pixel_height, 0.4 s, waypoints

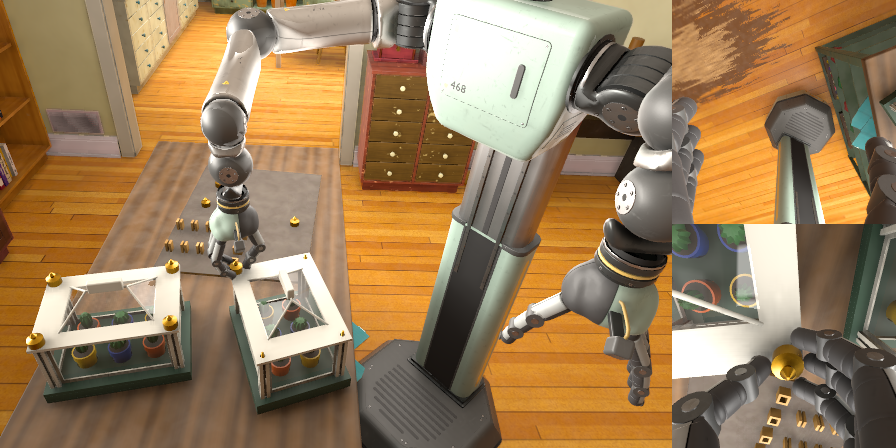R -159 677 722, -1 100 -1, -94 -2 -34, 24, tips 0 -19 145, 23 14 146, 0 23 148, -23 13 146. L 321 469 364, 1 100 0, -91 0 41, 126, tips 0 76 145, 23 -74 147, 0 -74 147, -23 -74 147. Base. Camera 847, 4 61 79, 100 -6 0

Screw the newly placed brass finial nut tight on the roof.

R236263170500500500514t500492500i500511501m500507499r500513501 L571354377 B500500500
